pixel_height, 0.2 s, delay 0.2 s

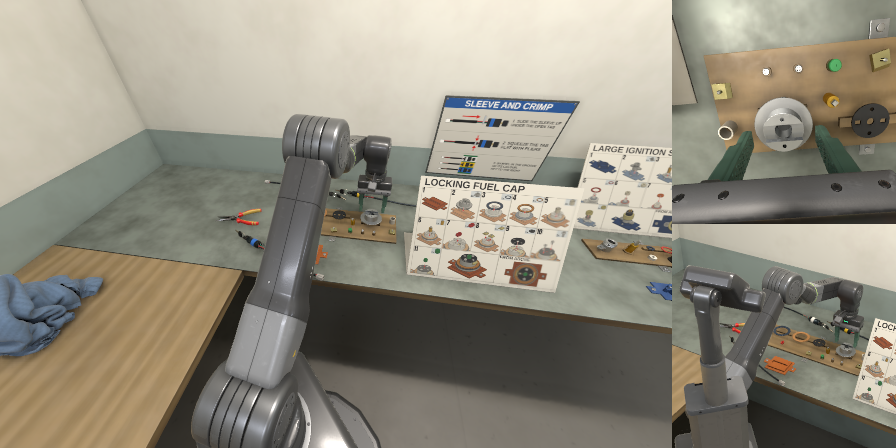R 129 568 721, 0 100 -1, -99 0 16, 68. Camera 643, 0 67 74, 100 0 0

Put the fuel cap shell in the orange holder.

R371207073501500500500
